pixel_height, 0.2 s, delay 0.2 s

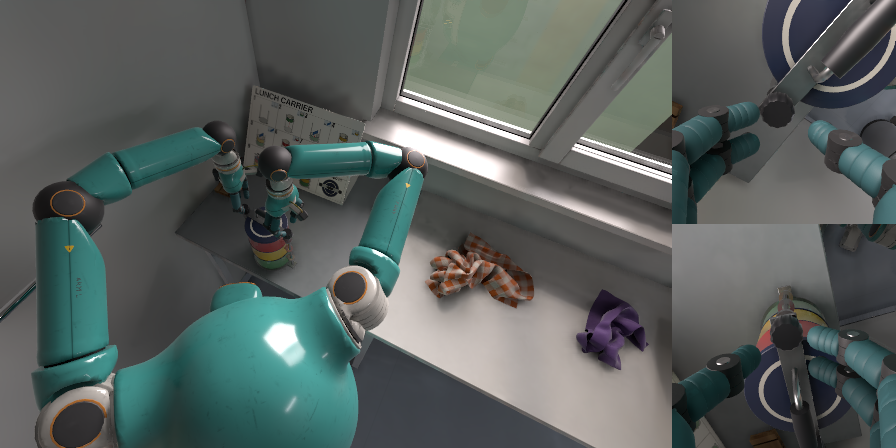R -105 756 472, 0 100 0, -66 0 -75, 31, tips 0 -24 145, 12 23 146, -12 24 147. L -233 758 544, 1 100 0, 11 0 -99, 32, tips 0 25 145, 12 -24 146, -12 -24 146. Base. Camera 997, 3 85 53, 100 -4 0

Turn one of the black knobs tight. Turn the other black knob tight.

R284223241500400500501t500500500i500500500m500500500 L242204222499452500499t500500500i500500500m500499499 B500500500
